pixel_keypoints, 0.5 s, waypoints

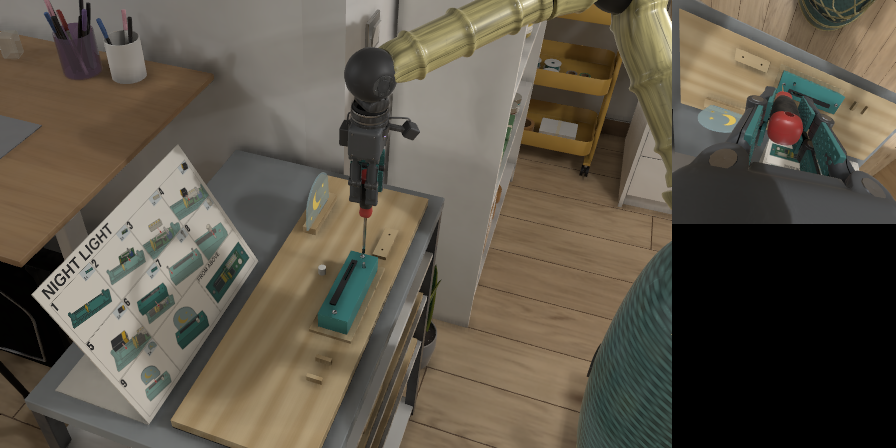R 56 -66 1264, 0 75 66, -28 63 -72, 31. Camera 1026, 0 -75 -66

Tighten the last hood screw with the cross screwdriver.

R531364499525442489533449511
